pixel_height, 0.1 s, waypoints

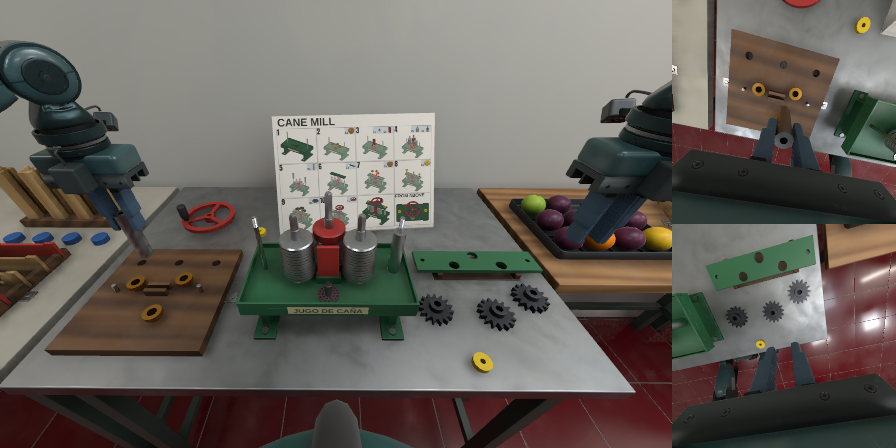R 337 222 267, 0 100 0, 100 0 -1, 21. L -337 255 335, 0 100 0, 100 0 0, 22. Base. Head 0 38. Camera 433, 0 61 79, 100 0 0

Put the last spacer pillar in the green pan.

R588232211500500500500 L143205207500500500478 B500500500 E500500
